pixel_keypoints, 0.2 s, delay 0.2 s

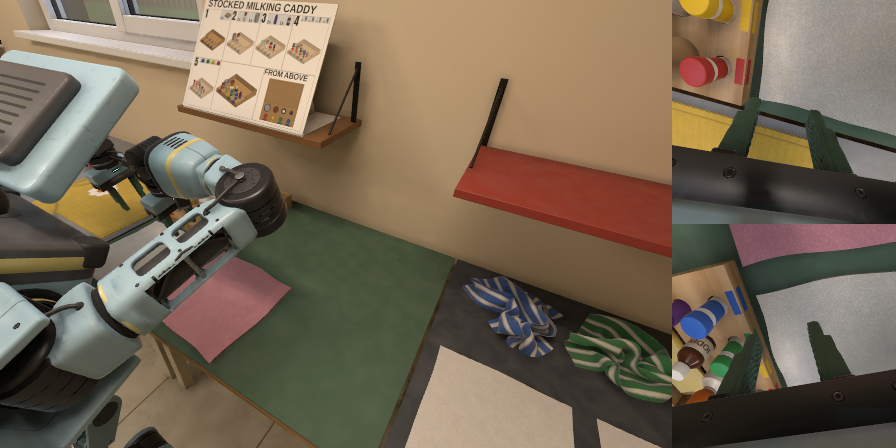R -397 1 822, -3 68 73, -50 63 -60, 46. L -577 -68 903, 14 74 66, -51 63 -59, 46. Base. Camera 607, 5 -82 -57

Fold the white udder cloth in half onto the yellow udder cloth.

R317469490340516479317538469 L261429489269497472292479481
